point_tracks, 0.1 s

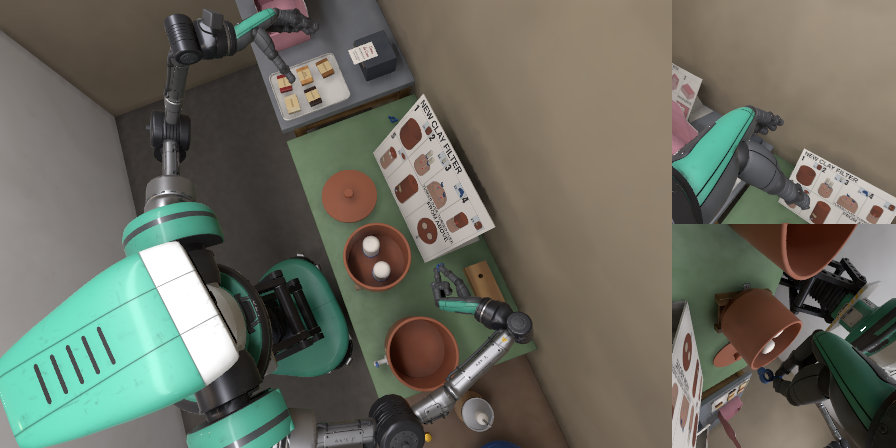R 260 120 912, -29 -81 51, -74 53 42, 0, tips 15 39 124, 17 53 126, 6 45 62, -10 43 56, -22 42 51. L -70 -349 733, 79 37 49, -37 92 -9, 96, tips 15 12 123, 21 -106 124, 4 -106 125, -13 -107 122, -28 -104 102. Base. Camera 1191, -9 -23 -97
0: (460.8, 315.2, 0.851)
1: (441.7, 268.6, 0.907)
2: (434.9, 272.4, 0.916)
3: (0.015, 0.039, 0.124)
4: (0.017, 0.053, 0.126)
5: (0.006, 0.045, 0.062)
6: (-0.010, 0.043, 0.056)
7: (-0.022, 0.042, 0.051)
10: (246.4, 11.9, 0.674)
11: (289.3, 76.1, 0.728)
12: (311.2, 25.6, 0.738)
13: (0.015, 0.012, 0.123)
14: (0.021, -0.106, 0.124)
15: (0.004, -0.106, 0.125)
16: (-0.013, -0.107, 0.122)
17: (-0.028, -0.104, 0.102)
base: (0.000, 0.000, 0.000)

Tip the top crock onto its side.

0: (456.5, 317.9, 0.851)
1: (442.3, 269.2, 0.900)
2: (434.8, 272.0, 0.907)
3: (0.018, 0.050, 0.120)
4: (0.019, 0.041, 0.121)
6: (-0.010, 0.044, 0.055)
10: (246.3, 12.0, 0.674)
11: (289.2, 76.1, 0.728)
12: (311.1, 25.7, 0.738)
